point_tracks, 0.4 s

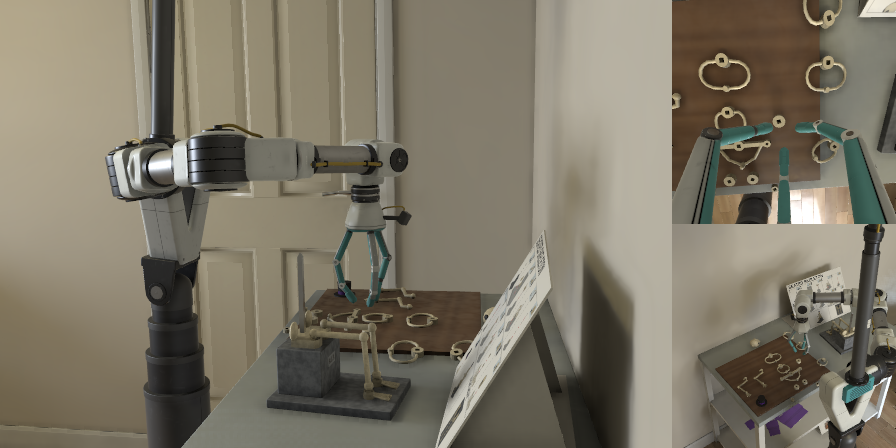R 63 154 1540, 1 99 15, -71 11 -70, 40, tips 0 -26 199, 22 13 199, -23 13 199. Camera 485, -3 -99 -16
0: (364.8, 240.2, 1.522)
1: (374.9, 294.5, 1.561)
2: (355.5, 299.7, 1.519)
3: (0.000, -0.026, 0.199)
4: (0.022, 0.013, 0.199)
5: (-0.023, 0.013, 0.199)

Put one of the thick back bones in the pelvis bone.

0: (365.8, 252.5, 1.536)
1: (376.3, 305.7, 1.575)
2: (356.9, 311.6, 1.533)
5: (-0.022, 0.013, 0.199)
